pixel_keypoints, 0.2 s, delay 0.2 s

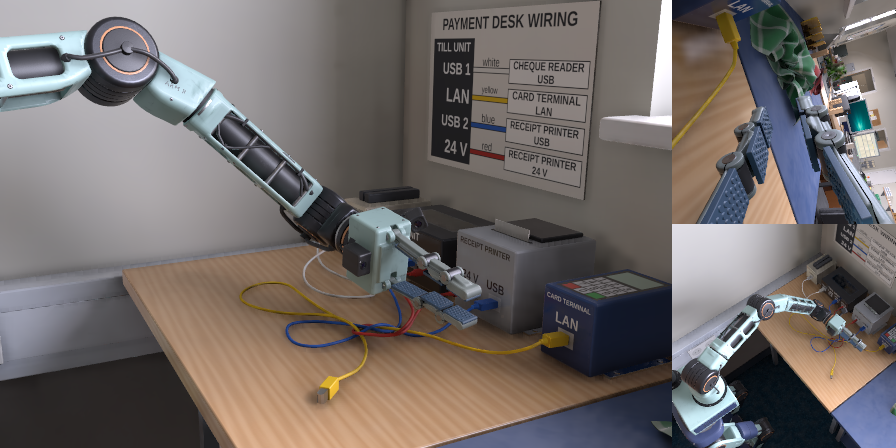R 144 91 842, 58 37 -72, 4 -90 -43, 27. Camera 372, 0 -97 -24

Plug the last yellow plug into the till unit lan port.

R550533498594630487592582482
